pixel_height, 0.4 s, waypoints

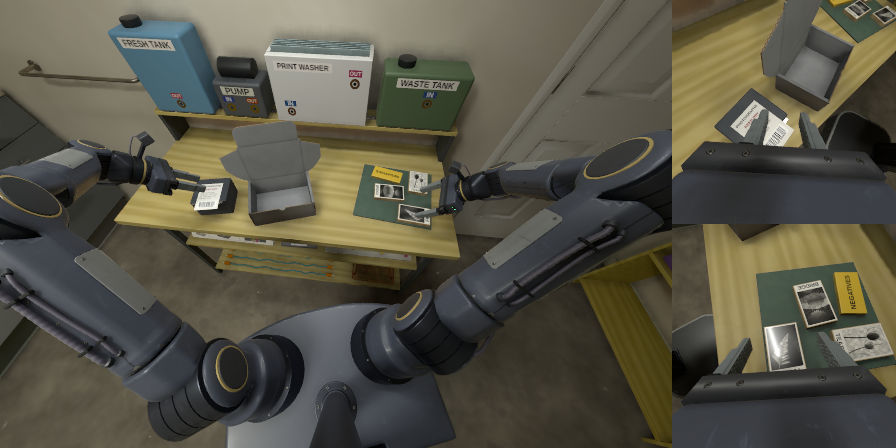R 283 580 456, -61 74 26, 32 -7 95, 95. L -416 502 467, 55 74 39, 61 -4 -79, 44. Base. Camera 674, 0 84 54, 100 0 0

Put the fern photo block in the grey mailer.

R416206061490489494500 L197182173500500501500 B500500500
